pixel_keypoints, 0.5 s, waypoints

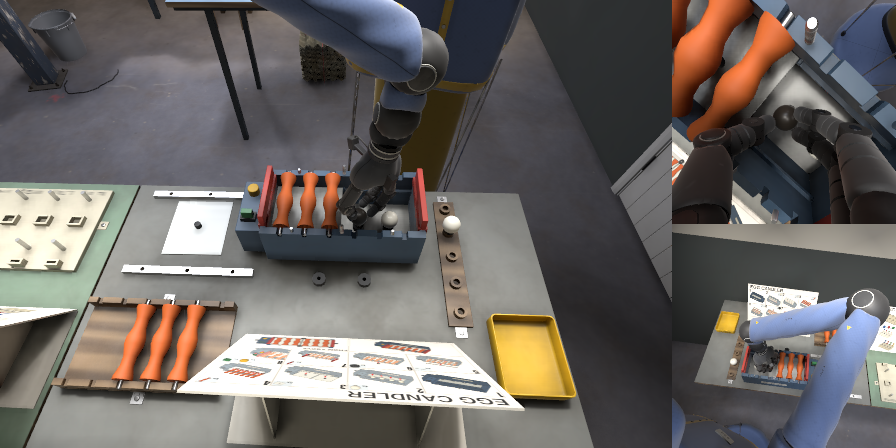R 56 -33 822, -17 56 81, 80 -40 45, 22, tips 0 -23 176, 15 22 178, -15 22 178. Base. Camera 1570, -2 -56 -83

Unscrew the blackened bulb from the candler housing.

R543426501517472512532480491t500501500i500500500m500500500 B500500500
